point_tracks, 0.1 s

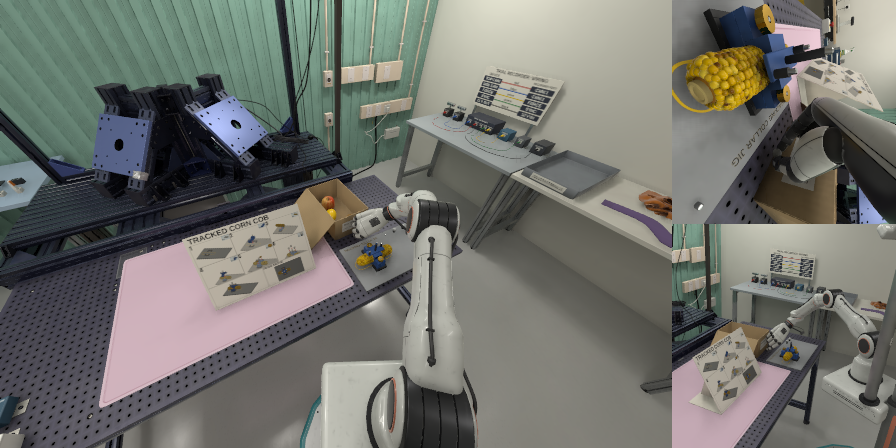R 110 39 1110, -32 15 93, -82 44 -36, 1, tips 20 50 176, 24 81 178, 10 63 90, -14 59 80, -31 59 72. Base. Camera 848, 0 -71 -71
0: (368.3, 227.5, 0.998)
1: (358.8, 229.8, 1.114)
2: (355.5, 231.7, 1.106)
3: (0.020, 0.050, 0.176)
4: (0.024, 0.081, 0.178)
5: (0.010, 0.063, 0.090)
6: (-0.014, 0.059, 0.080)
7: (-0.031, 0.059, 0.072)
base: (0.000, 0.000, 0.000)

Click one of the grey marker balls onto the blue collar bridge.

0: (371.6, 225.0, 0.982)
1: (361.9, 228.5, 1.098)
2: (358.6, 230.2, 1.090)
3: (0.024, 0.069, 0.170)
4: (0.026, 0.063, 0.172)
5: (0.010, 0.063, 0.089)
6: (-0.015, 0.061, 0.079)
7: (-0.030, 0.059, 0.072)
